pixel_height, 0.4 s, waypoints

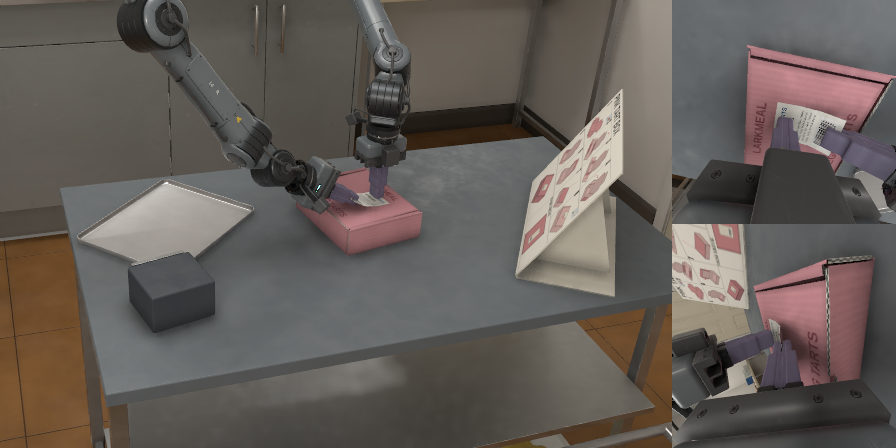R 87 926 1671, 74 50 45, -43 87 -26, 0. L 145 927 1706, 0 100 0, -86 0 -51, 0. Base. Camera 1006, 3 51 86, 100 -6 0

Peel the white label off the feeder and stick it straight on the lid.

R349196080500500500499 L375193070500500500501 B500500500
